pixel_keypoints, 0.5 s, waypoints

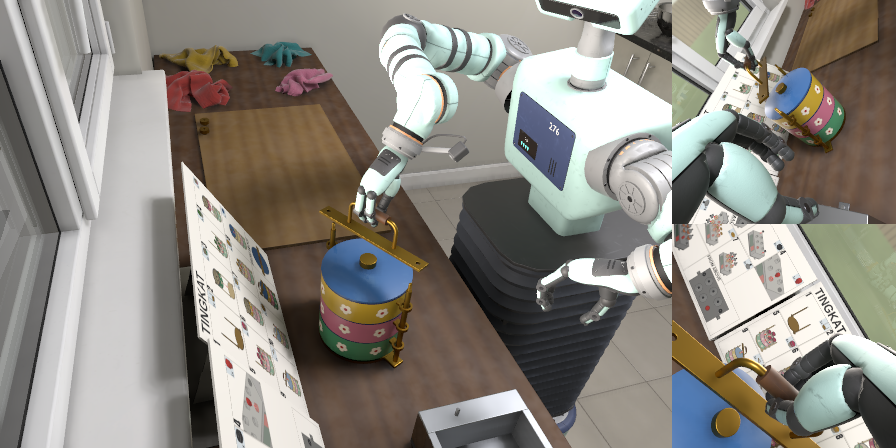R 63 -8 846, -6 77 64, -75 39 -53, 0, tips 12 36 102, 17 44 104, 4 41 104. L 318 116 720, -13 75 65, 86 41 -31, 38, tips 13 -14 104, 18 -65 105, 4 -65 105. Base. Camera 796, 5 -78 -62

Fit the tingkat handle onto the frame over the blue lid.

R545421518542506520533513521t502514494i499491496m501497498 L770531500752641499707610501t500500500i500500500m500500500 B500500500
